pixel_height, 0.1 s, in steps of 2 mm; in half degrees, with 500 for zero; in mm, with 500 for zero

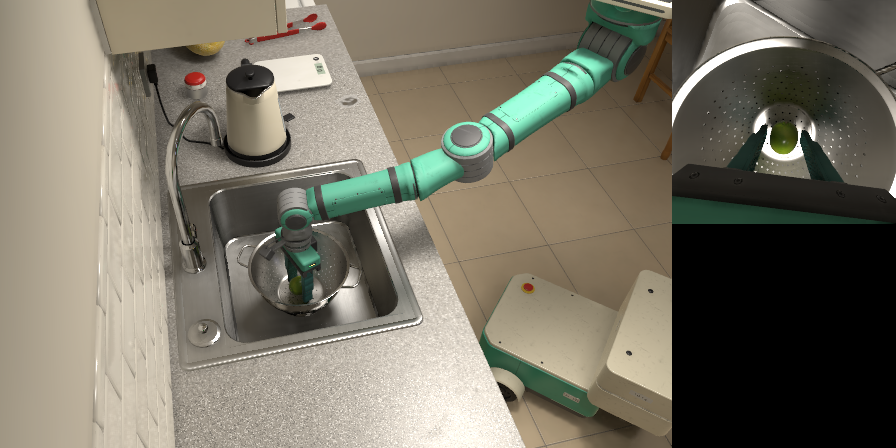R -90 1238 941, 0 100 0, -55 0 84, 60. Camera 2018, 0 73 68, 100 0 0

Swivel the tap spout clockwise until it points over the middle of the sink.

R299282397
